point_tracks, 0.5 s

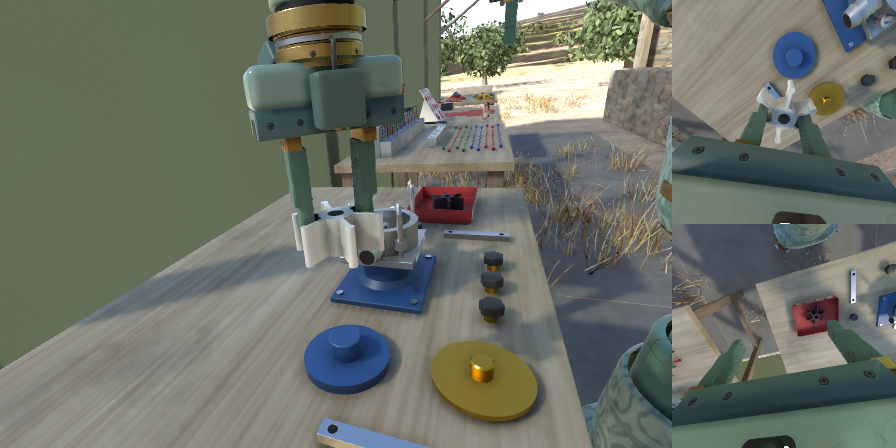R 382 -408 771, 11 93 36, -41 37 -83, 110. L 0 -6 299, 10 93 35, 95 -19 25, 40. Base. Camera 309, -11 -93 -36
0: (512.4, -26.7, 0.728)
1: (508.2, 39.7, 0.826)
2: (508.6, 35.5, 0.717)
10: (319.4, 63.0, 0.257)
11: (368.0, 209.7, 0.307)
12: (301.0, 223.1, 0.292)
base: (0.000, 0.000, 0.000)

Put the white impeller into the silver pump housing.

0: (512.5, -26.7, 0.728)
1: (508.2, 39.7, 0.826)
2: (508.6, 35.5, 0.717)
10: (358.4, 68.6, 0.385)
11: (375.2, 174.4, 0.427)
12: (357.7, 175.9, 0.429)
